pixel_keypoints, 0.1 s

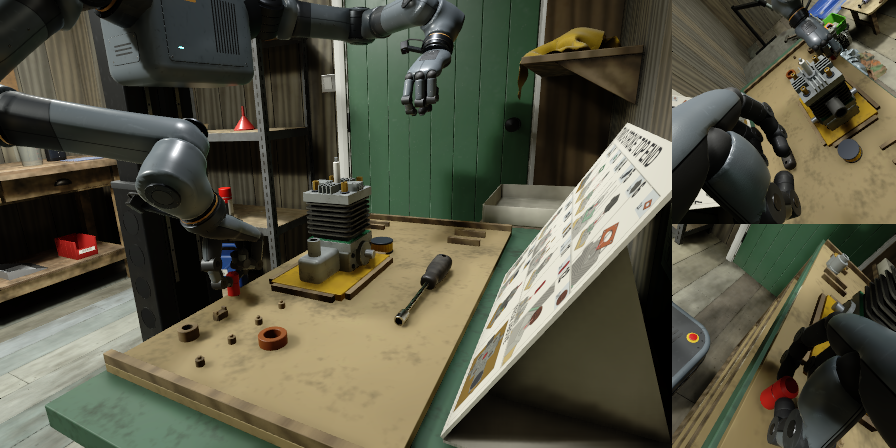R -165 98 673, 5 96 26, 49 -25 83, 5, tips 16 30 107, 25 60 109, 6 44 65, -13 41 58. L 176 -227 860, 5 96 26, 50 -25 83, 4, tips 17 -32 108, 25 -61 109, 6 -44 75, -13 -40 67. Base. Camera 301, -5 -96 -26

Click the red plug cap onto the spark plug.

R400453504404562507413556500t502508497i499491496m500501498r500501499 L582247500584338497580338503t500500500i500500500m500500500r500500499 B500500500
